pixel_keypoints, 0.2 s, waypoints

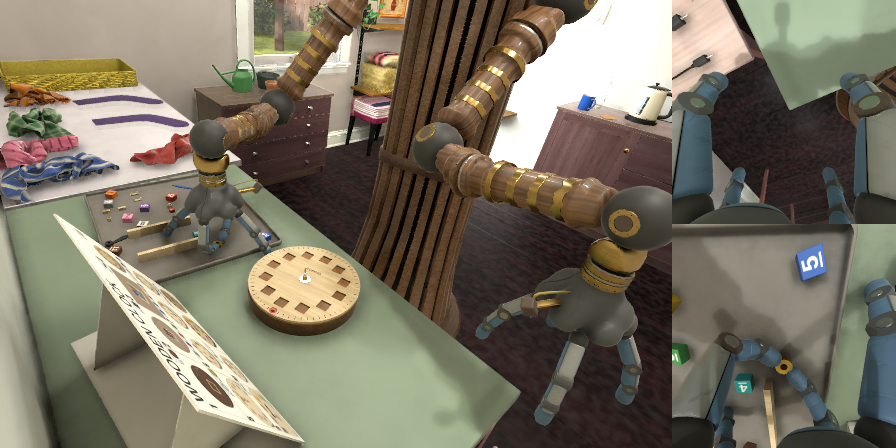R -299 55 960, -10 84 54, -18 52 -84, 18, tips 0 -18 162, 134 0 167, 0 19 162, -137 0 165. L 357 228 633, -10 83 54, -86 -35 37, 195, tips 0 110 179, 110 0 179, 0 -110 179, -110 0 179. Base. Camera 603, 10 -83 -54

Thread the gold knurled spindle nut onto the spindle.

R379470500384528494380535507t500504497i492500505m500493495r508500505 L743626500 B500500500
